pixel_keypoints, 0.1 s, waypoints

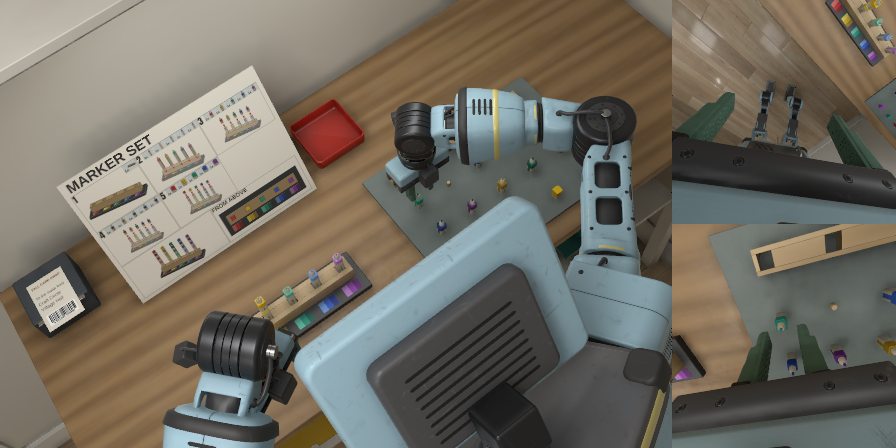R 162 -68 1608, 13 46 88, 82 -55 17, 32. L -83 228 1095, 13 45 88, 44 -82 36, 110. Base. Camera 1481, -13 -46 -88

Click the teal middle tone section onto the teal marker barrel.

R578416527570472525591451525 L417715500459691500414823500 B500500500
